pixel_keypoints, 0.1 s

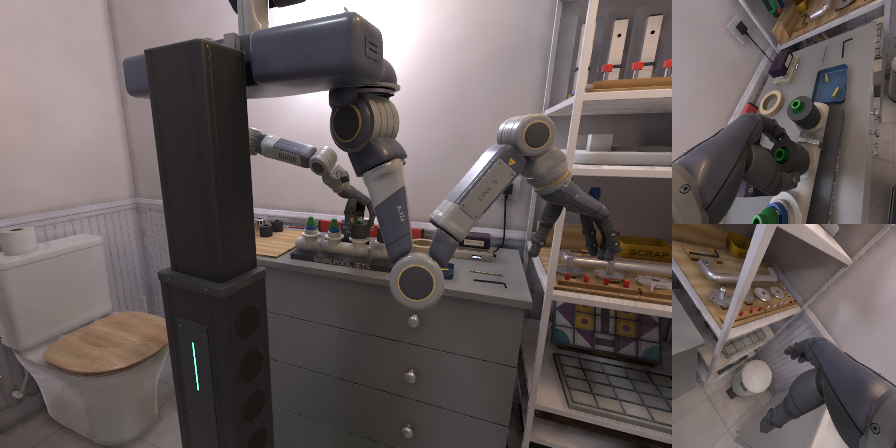R 426 50 633, 0 97 24, 100 0 2, 96, tips 15 -12 123, 21 106 124, 4 106 125, -13 107 122, -28 104 102. L 74 8 1088, 0 97 24, -94 9 -34, 45, tips 16 -16 124, 24 -76 125, 6 -76 125, -10 -40 61, -21 -39 56. Base. Camera 388, -1 -97 -24

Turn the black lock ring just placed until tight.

R738443500696539499757539499 L522446501514502509529502492t501486498i499509499m500508498r500500497l501499499 B500500500
